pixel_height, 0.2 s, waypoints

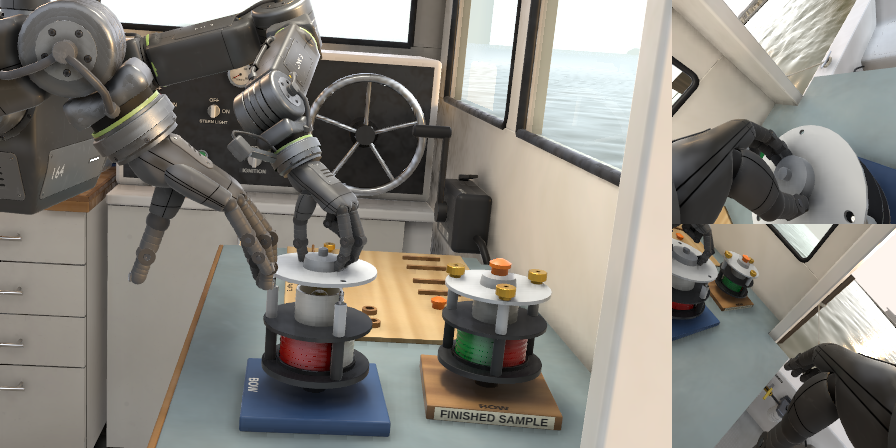R -97 198 643, 0 100 1, 97 0 23, 81, tips 13 -10 103, 18 89 104, 3 90 105, -11 90 102, -24 88 86. L 3 272 979, -1 100 0, -90 0 43, 39, tips 13 -12 105, 20 -64 106, 5 -64 105, -9 -36 47, -18 -35 43. Base. Camera 467, 2 23 97, 100 -7 0

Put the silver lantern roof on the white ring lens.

R200271269 L322259190500500501485t501482497i499509499m500508498r500500500l500500500 B500500500
